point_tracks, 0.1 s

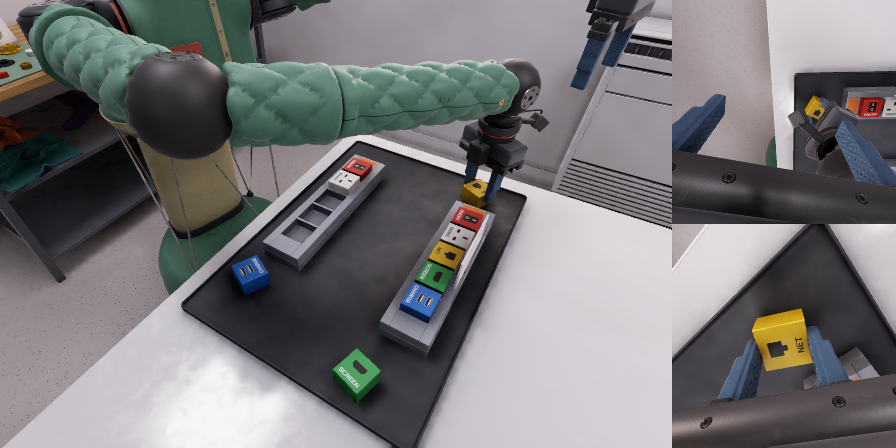R 283 -71 791, 1 72 70, 50 60 -62, 44. L 416 -248 640, 1 72 70, -72 48 -49, 110. Camera 538, -1 -72 -70
0: (494.7, 134.2, 0.707)
1: (466.9, 178.5, 0.811)
2: (490.2, 196.1, 0.771)
10: (634.4, -17.5, 0.556)
11: (578.3, 80.4, 0.608)
12: (611.4, 56.4, 0.672)

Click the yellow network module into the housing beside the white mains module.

0: (494.4, 127.1, 0.696)
1: (468.4, 174.0, 0.797)
2: (487.4, 189.3, 0.763)
10: (634.3, -17.4, 0.556)
11: (578.4, 80.5, 0.608)
12: (611.4, 56.5, 0.672)
